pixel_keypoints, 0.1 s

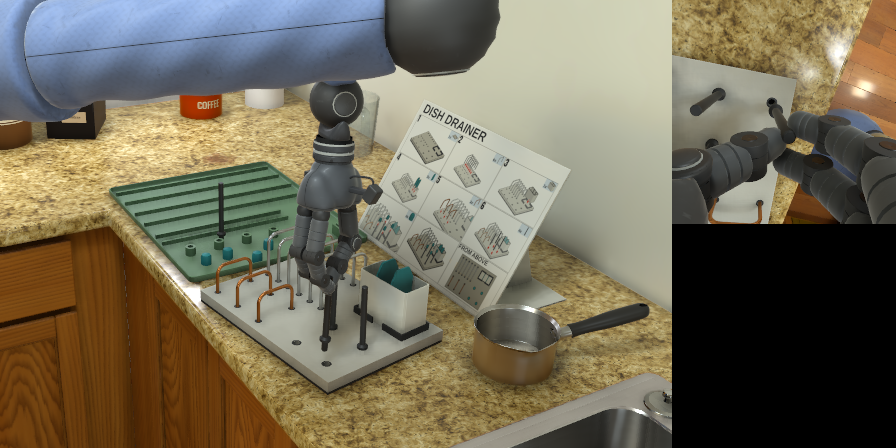R -14 78 1392, -6 96 27, -66 17 -73, 0, tips 0 -10 176, 15 12 178, -15 2 175. Base. Camera 839, 4 -90 -43

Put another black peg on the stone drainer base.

R494472503494584503485589503t500513494i500483493m500496498 B500500500
